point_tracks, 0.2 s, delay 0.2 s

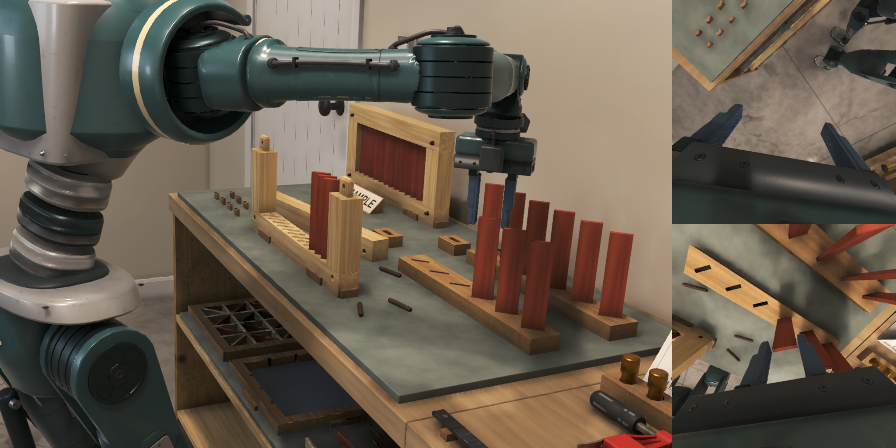R 228 -10 1237, -5 96 27, 94 13 -31, 37. L -417 -262 1627, -4 96 27, -44 23 -87, 110. Base. Camera 484, 4 -96 -27
0: (496.1, 136.3, 1.204)
1: (469.0, 213.8, 1.246)
2: (507.6, 218.9, 1.228)
10: (119.6, 26.0, 1.594)
11: (98.6, 92.0, 1.571)
12: (143.0, 86.1, 1.683)
base: (0.000, 0.000, 0.000)

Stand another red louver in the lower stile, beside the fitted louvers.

0: (496.2, 136.2, 1.204)
1: (481.5, 215.3, 1.240)
2: (494.9, 217.1, 1.234)
